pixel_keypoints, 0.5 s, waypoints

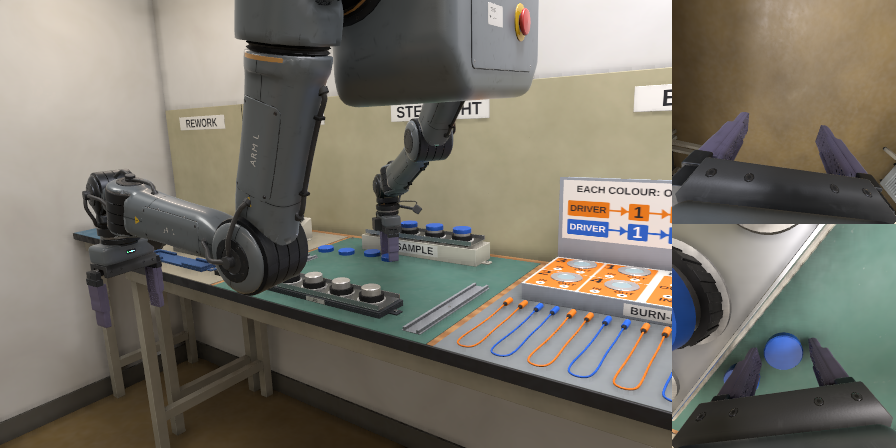R 161 90 1584, 6 98 21, 20 19 -96, 67. L -359 149 924, 6 98 21, -58 21 -79, 94. Base. Camera 450, -6 -98 -21

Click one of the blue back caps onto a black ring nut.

R551487500549542492556548509 L286526500 B500500500
